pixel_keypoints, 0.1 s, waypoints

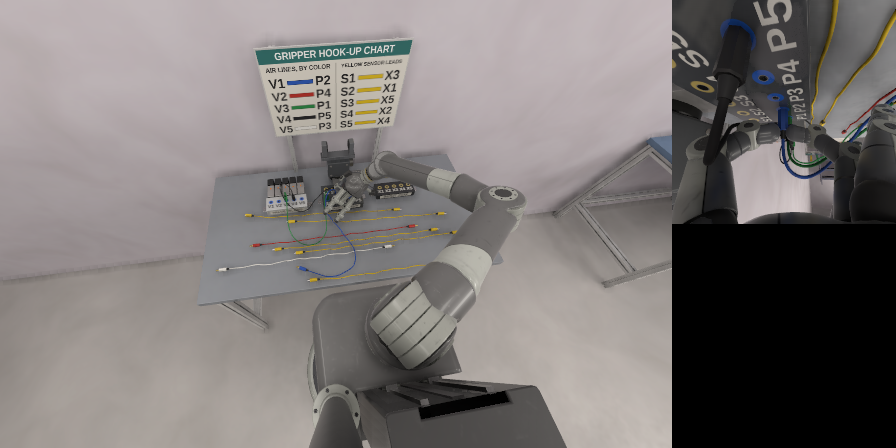R -7 -126 1065, -69 32 65, -12 83 -54, 6, tips 0 -17 157, 30 116 165, 0 12 159, -30 109 170. Base. Camera 1763, 0 -52 -86

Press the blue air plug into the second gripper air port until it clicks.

R517440508498457504497460511t500516491i500493505m500475484r500501500 B500500500
